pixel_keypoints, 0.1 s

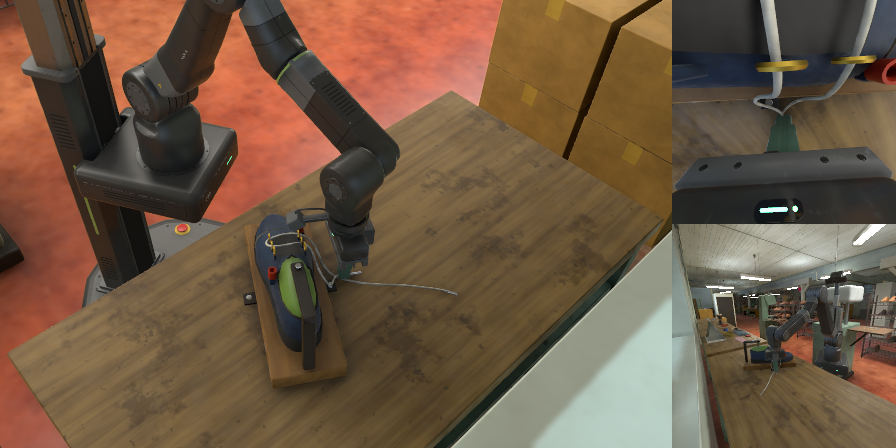R 14 83 1187, -4 68 73, -25 -72 65, 0. Camera 946, 3 -68 -74

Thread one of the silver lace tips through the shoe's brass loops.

R511498499510576496505556503
